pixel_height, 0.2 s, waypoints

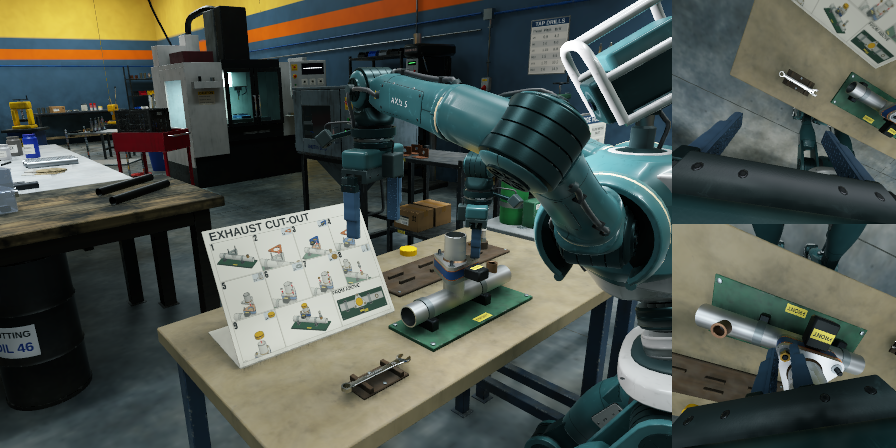R 321 400 1086, -1 100 -1, -33 -1 -94, 17. L 55 219 751, 0 100 0, 60 0 80, 110. Base. Camera 554, -1 28 96, 100 4 0

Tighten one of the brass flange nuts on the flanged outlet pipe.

R474250154501447500500 L374220335
